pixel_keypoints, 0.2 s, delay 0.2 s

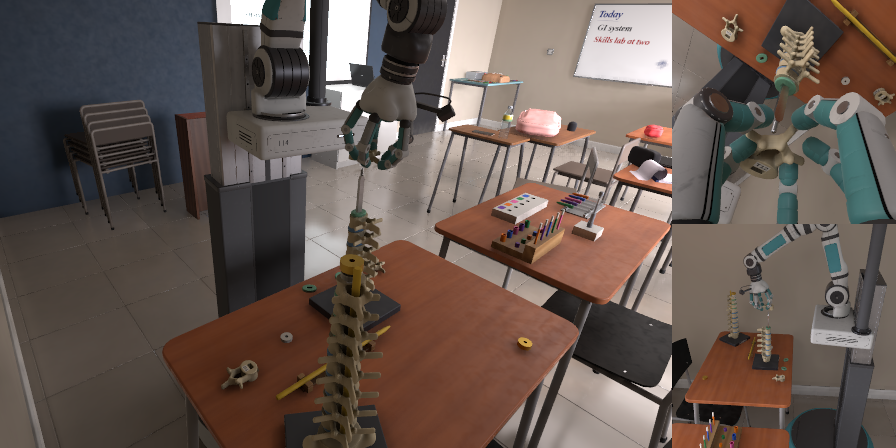R 69 -125 742, -20 78 59, -91 7 -41, 39, tips 0 -27 143, 23 -8 142, 15 20 143, -14 27 144, -28 -14 144. Base. Camera 574, 5 -90 -44

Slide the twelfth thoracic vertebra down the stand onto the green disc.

R561320491552412488532413496t500500500i499501500m500500499r500493498l504506498 B500500500
